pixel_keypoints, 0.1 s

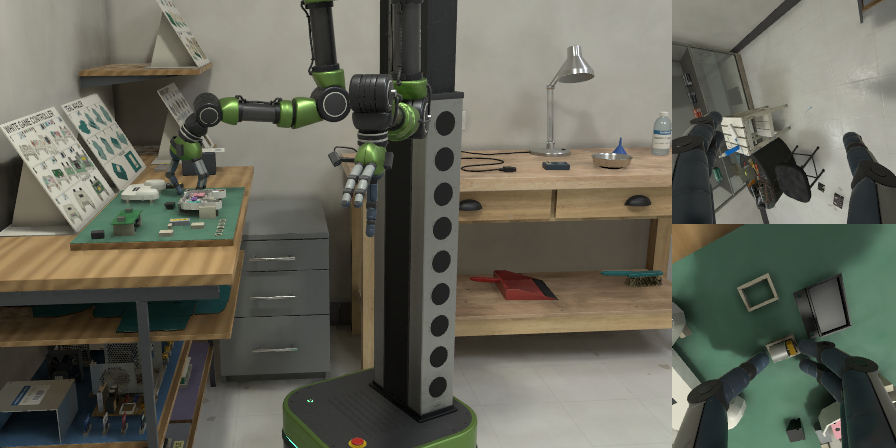R -414 -95 2061, 1 97 25, 98 5 -21, 32, tips 0 -25 146, 12 24 147, -12 24 147. L 49 -16 1396, -17 93 -34, 26 37 89, 126, tips 0 75 145, 12 -74 147, -12 -74 147. Base. Camera 474, -1 -97 -26

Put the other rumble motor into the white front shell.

R350386501345449500360450501t500500500i500499500m500500500 L534401500 B500500500
